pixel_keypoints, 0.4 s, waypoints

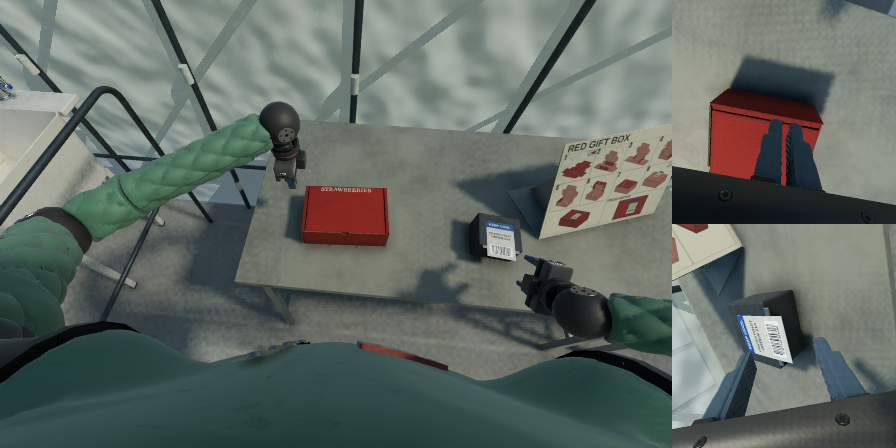R 469 118 726, 15 -19 97, -16 96 21, 56. L -120 -115 822, 1 50 87, 7 -87 50, 6. Base. Head 3 60. Camera 832, 0 -50 -87

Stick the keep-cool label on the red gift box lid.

R708597525688543515678584522 L449391499457430502454445496 B500500500 E499500
